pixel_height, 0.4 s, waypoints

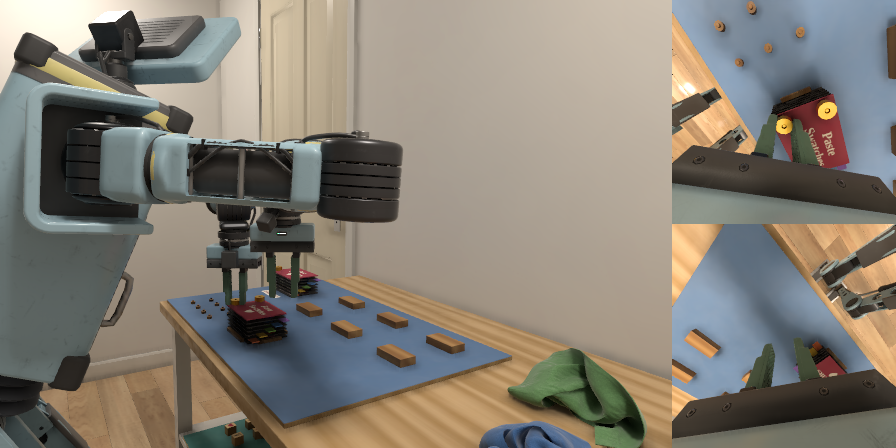R -93 216 842, 0 100 0, -100 0 -1, 28. L -220 284 1027, 1 100 -1, 100 -1 -8, 20. Base. Camera 358, 0 11 99, 100 -1 0

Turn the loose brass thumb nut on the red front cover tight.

R282289142 L235298075501603500480 B500500500
